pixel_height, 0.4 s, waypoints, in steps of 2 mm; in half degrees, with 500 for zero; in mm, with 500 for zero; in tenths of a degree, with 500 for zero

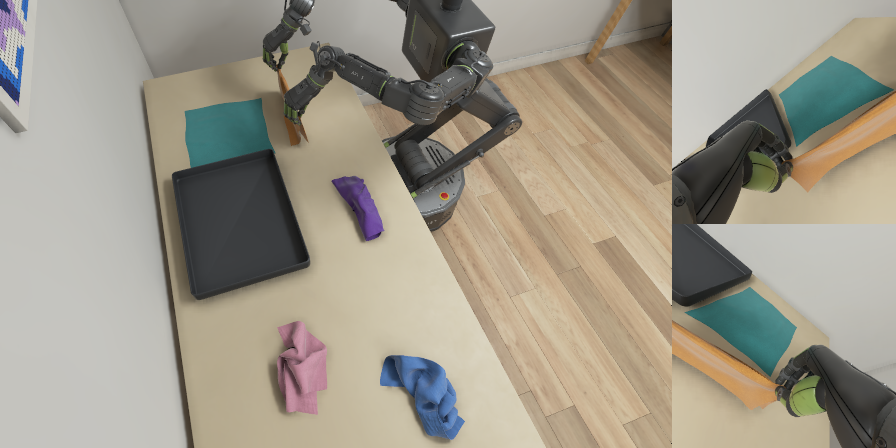R -195 919 1206, 1 100 -1, -95 1 -32, 0, tips 16 45 122, 21 59 125, 4 57 124, -12 54 122, -27 56 109. L -115 924 971, -1 100 1, 94 1 33, 0, tips 17 -45 122, 21 -59 125, 4 -57 124, -12 -54 121, -28 -55 109. Base. Camera 1835, 0 85 52, 100 0 0

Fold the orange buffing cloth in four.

R284066452500500500501t501511496i499489496m500499500r500502500l500501500 L304116449500500500500t501488495i499511496m500502499r500499500l500498500 B500500500
